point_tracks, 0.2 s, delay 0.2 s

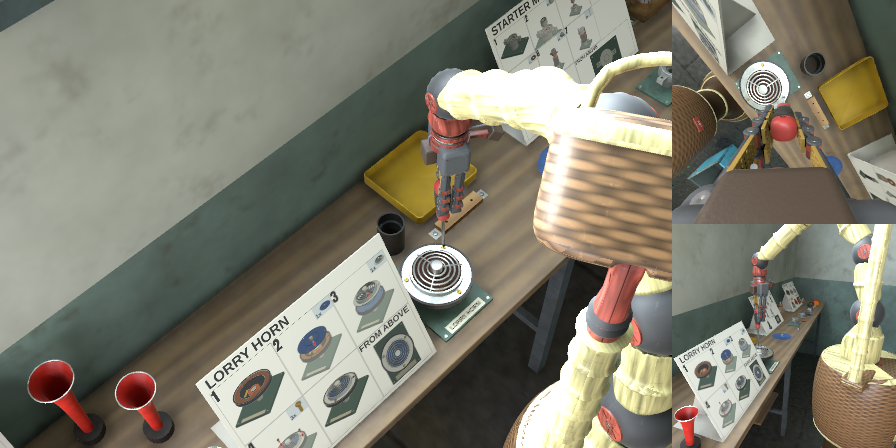R 206 -50 1614, 7 57 82, -22 -79 57, 30. Base. Camera 1552, -7 -57 -82
0: (447.4, 155.5, 1.516)
1: (448.9, 206.9, 1.600)
2: (441.1, 186.2, 1.629)
base: (0.000, 0.000, 0.000)

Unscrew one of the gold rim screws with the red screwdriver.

0: (447.5, 156.4, 1.517)
1: (450.2, 198.8, 1.612)
2: (440.1, 195.2, 1.619)
